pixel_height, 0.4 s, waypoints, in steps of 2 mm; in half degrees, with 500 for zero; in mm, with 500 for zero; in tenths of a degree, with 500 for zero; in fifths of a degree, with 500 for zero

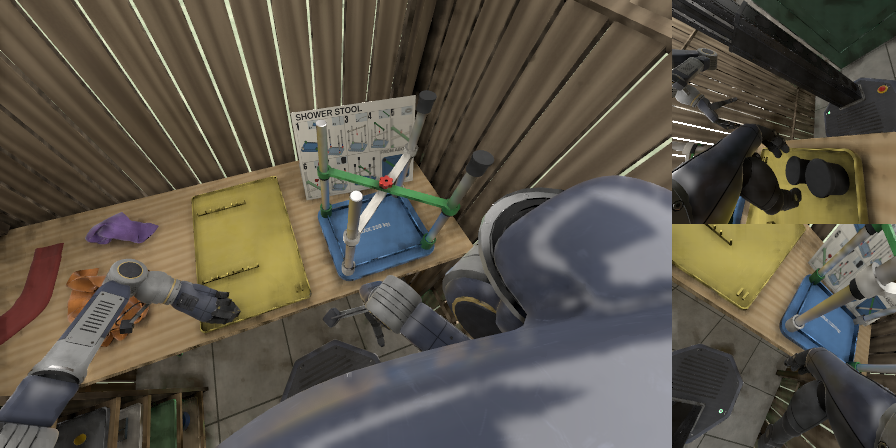R 91 645 128, 16 92 -36, -16 39 91, 96, tips 15 -12 123, 21 106 124, 4 106 125, -13 107 122, -28 104 102. L -303 715 172, 30 91 28, -84 11 53, 52, tips 15 -13 124, 24 -80 126, 6 -81 126, -10 -40 66, -21 -39 60. Base. Head -27 59. Camera 1571, 0 85 52, 100 0 0

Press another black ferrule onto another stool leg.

R373317463 L227308417500500501499t500500500i500500500m500500500r500500499l500500500 B500500500
